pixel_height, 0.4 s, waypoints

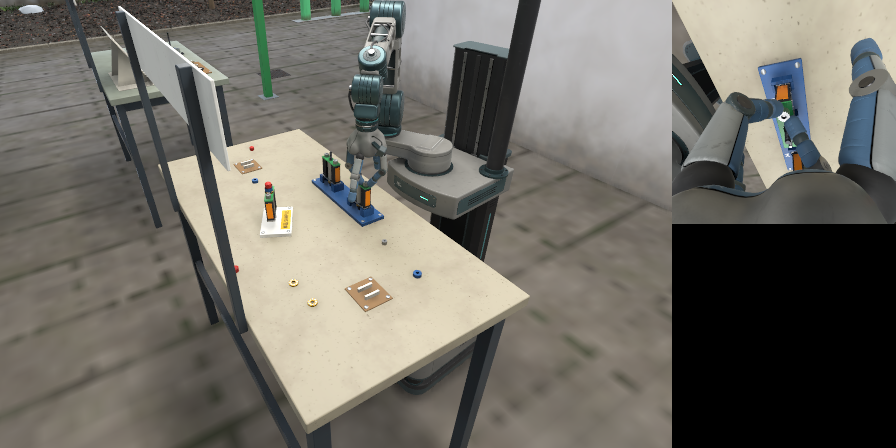R 70 607 1066, 0 100 0, -91 0 42, 9, tips 0 -14 157, 100 0 155, 0 14 157, -98 0 155. Base. Camera 732, -1 58 81, 100 2 0

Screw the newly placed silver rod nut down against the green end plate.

R365179125500467500504t500497500i502500499m500503500r499500500
